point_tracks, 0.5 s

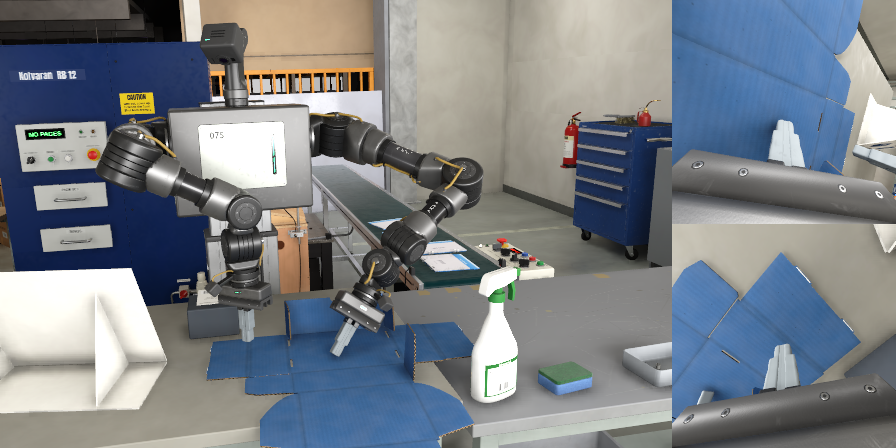R -194 244 1299, 3 97 23, -90 -7 43, 0. L 2 277 1303, -49 85 -21, -82 -53 -22, 0. Base. Camera 626, -3 -97 -23
0: (243.1, 282.2, 1.272)
1: (250.6, 334.8, 1.295)
2: (243.0, 333.4, 1.303)
10: (361.7, 301.0, 1.328)
11: (332.0, 346.5, 1.300)
12: (339.5, 350.9, 1.305)
base: (0.000, 0.000, 0.000)

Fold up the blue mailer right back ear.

0: (233.7, 305.1, 1.188)
1: (242.7, 359.7, 1.217)
2: (232.9, 360.4, 1.215)
10: (361.2, 306.0, 1.330)
11: (332.1, 352.0, 1.303)
12: (339.7, 356.2, 1.308)
